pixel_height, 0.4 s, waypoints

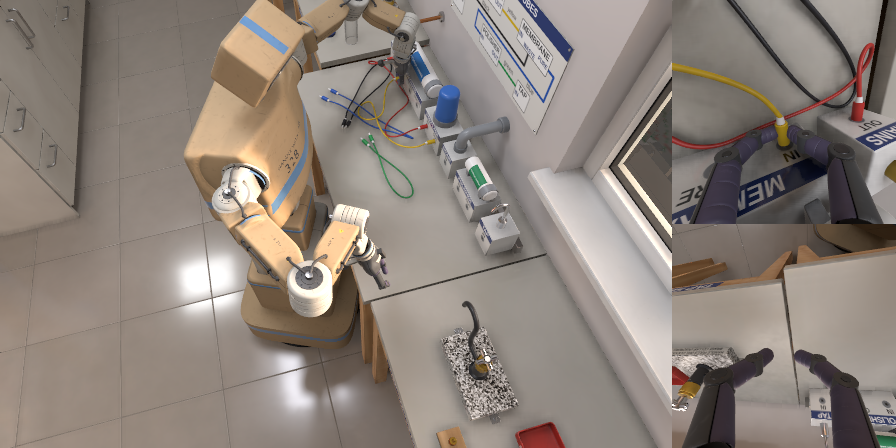R 66 1199 558, 38 92 -5, -7 9 99, 23, tips 0 -20 146, 0 20 147. L 169 1275 1454, -1 94 35, -15 -35 93, 7, tips 0 10 144, 0 -13 145. Base. Camera 1328, -5 85 52, 100 6 0

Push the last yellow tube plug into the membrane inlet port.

R385275128500500500501i500500500 L401076053500501497493t500469479i500546466 B500500500
